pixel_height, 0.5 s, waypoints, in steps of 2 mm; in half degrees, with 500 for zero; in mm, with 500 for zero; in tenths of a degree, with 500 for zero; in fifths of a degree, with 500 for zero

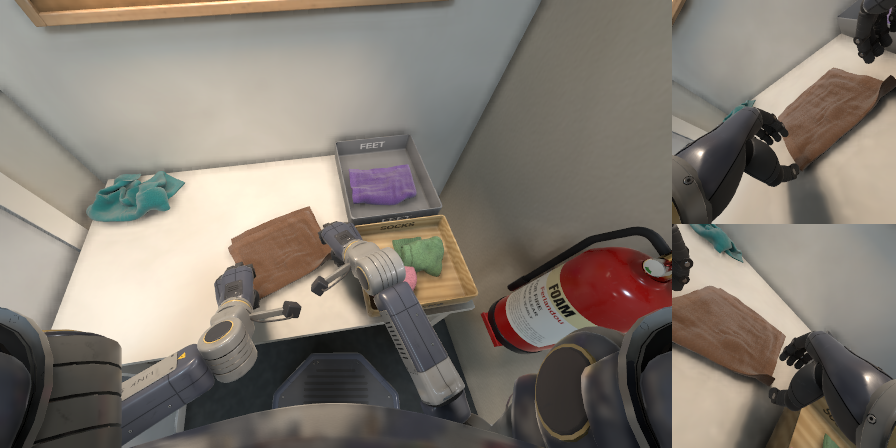R -11 621 308, -10 98 18, -46 -20 86, 46, tips 15 16 124, 21 78 126, 4 77 125, -13 78 122, -28 79 109. L -194 620 209, -6 98 20, 31 21 -93, 46, tips 15 -16 125, 21 -78 125, 4 -78 125, -12 -78 121, -27 -80 109. Base. Head 0 58. Camera 1508, 0 85 53, 100 0 0

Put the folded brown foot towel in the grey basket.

R331243455493523497500t500500500i500500500m500500500r500500500l500500500 L238254465492564501500t500500500i500500500m500500500r500500500l500500500 B500500500
